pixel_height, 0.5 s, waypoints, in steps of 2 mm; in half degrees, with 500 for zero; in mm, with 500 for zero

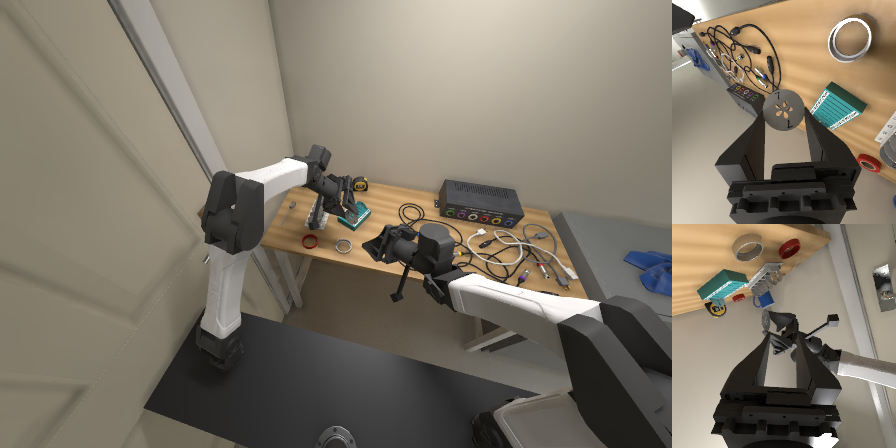R 96 538 356, -61 28 74, -76 -48 -44, 36. L 46 558 496, 73 67 10, -67 68 31, 54. Camera 1501, 0 78 63, 100 0 0

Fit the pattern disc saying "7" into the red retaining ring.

R362240476520492511500 L343220480475497489497
